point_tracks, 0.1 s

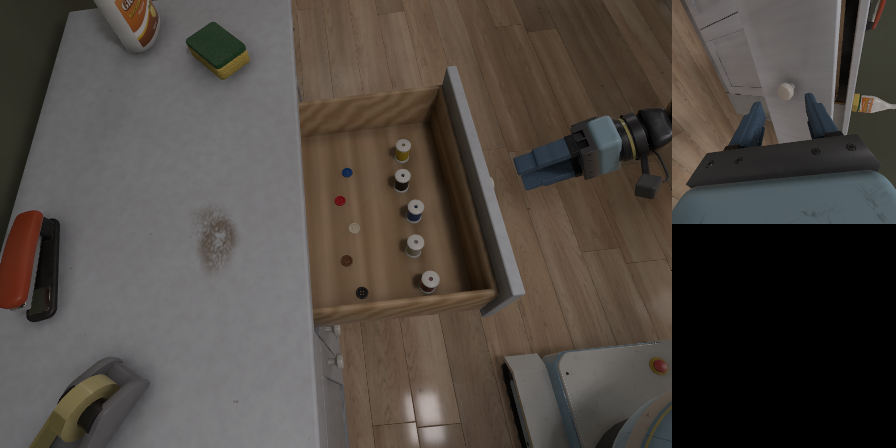R 311 -83 624, -82 30 48, -56 -29 -78, 57. Camera 645, -7 -41 -91
0: (612.8, 142.2, 0.567)
1: (530.2, 180.7, 0.654)
2: (522.0, 162.0, 0.595)

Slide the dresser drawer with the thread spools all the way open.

0: (615.8, 141.2, 0.565)
1: (532.6, 180.0, 0.652)
2: (524.7, 161.3, 0.593)
